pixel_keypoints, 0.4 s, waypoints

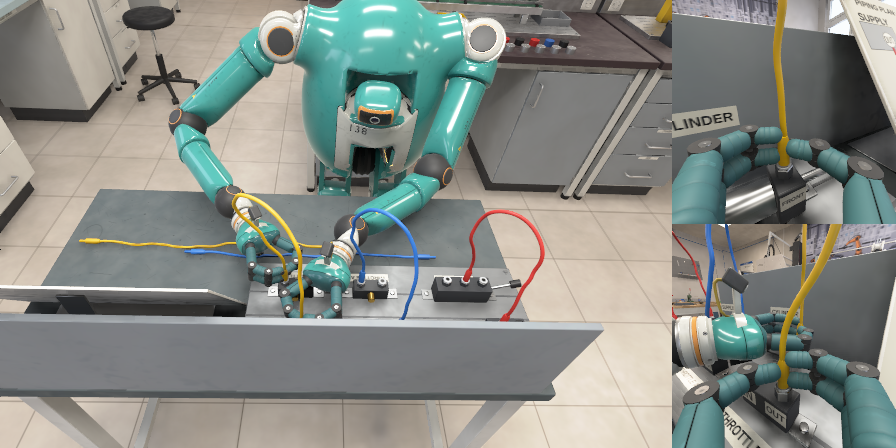R -95 99 771, 58 63 -52, -80 35 -48, 3, tips 0 -11 128, 12 9 130, -12 10 131. L -61 171 686, -39 66 -64, -92 -24 31, 3, tips 0 10 128, 12 -10 131, -12 -10 131. Base. Camera 704, 5 -70 -71

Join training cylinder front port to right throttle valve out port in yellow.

R420516500454574498445579502t500497499i500505499m500504498 L492571500459646499469652501t500504500i500496499m500497498 B500500500
